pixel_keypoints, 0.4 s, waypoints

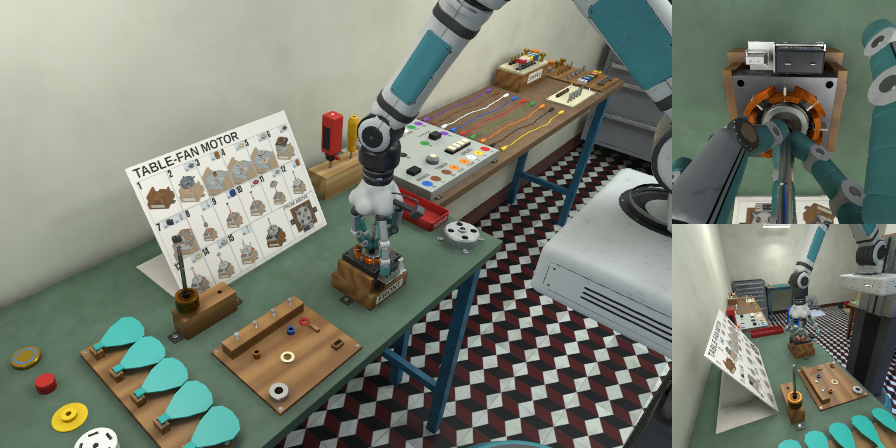R 76 37 1087, -2 82 57, -99 -9 9, 1, tips 0 -9 147, 89 -29 145, 6 7 147, -5 6 147, -89 -29 145. Base. Camera 761, 4 -82 -57

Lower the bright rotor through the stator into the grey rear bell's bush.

R539453502545528501526525502t502521486i500500500m480477476r515491490l499500500
